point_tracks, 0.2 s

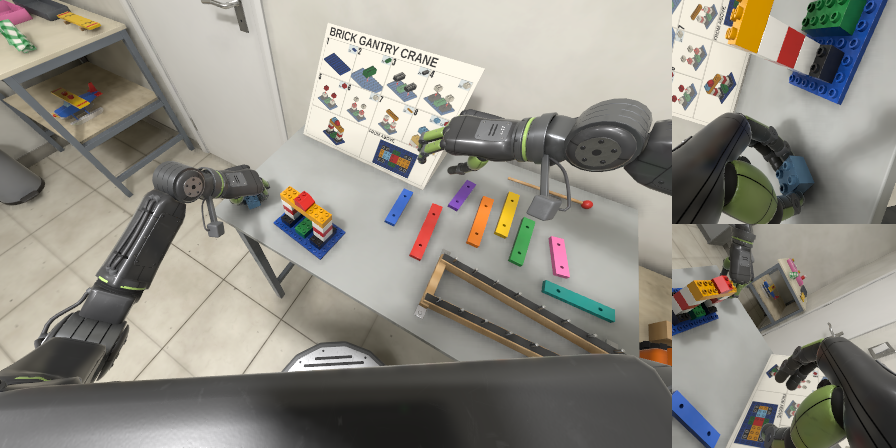R 195 -116 491, -11 10 99, -90 -44 -5, 44, tips 15 17 124, 23 76 125, 6 76 125, -10 40 66, -21 39 60. L -223 -67 687, -19 20 96, -88 41 -26, 26, tips 15 -27 124, 24 -67 126, 7 -68 125, -10 -40 63, -21 -39 57. Base. Head -3 57. Camera 1360, 0 -54 -84
0: (480.6, 133.3, 0.372)
1: (453.1, 169.0, 0.493)
2: (423.6, 153.7, 0.489)
3: (0.015, 0.017, 0.124)
4: (0.023, 0.076, 0.125)
5: (0.006, 0.076, 0.125)
6: (-0.010, 0.040, 0.066)
7: (-0.021, 0.039, 0.060)
10: (243.8, 181.6, 0.571)
11: (242.1, 201.1, 0.681)
12: (258.8, 194.4, 0.692)
13: (0.015, -0.027, 0.124)
14: (0.024, -0.067, 0.126)
15: (0.007, -0.068, 0.125)
16: (-0.010, -0.040, 0.063)
17: (-0.021, -0.039, 0.057)
base: (0.000, 0.000, 0.000)
head: (-0.051, 0.999)

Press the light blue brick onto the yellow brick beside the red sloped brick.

0: (480.4, 133.2, 0.372)
1: (453.0, 169.0, 0.493)
2: (423.4, 153.6, 0.489)
3: (0.015, 0.018, 0.124)
4: (0.023, 0.075, 0.125)
5: (0.006, 0.075, 0.125)
6: (-0.010, 0.040, 0.065)
7: (-0.021, 0.039, 0.059)
10: (243.6, 180.9, 0.570)
11: (244.4, 199.5, 0.681)
12: (255.7, 195.0, 0.689)
13: (0.018, -0.055, 0.114)
14: (0.022, -0.050, 0.121)
15: (0.005, -0.054, 0.120)
16: (-0.010, -0.040, 0.060)
17: (-0.020, -0.039, 0.055)
head: (-0.049, 0.999)
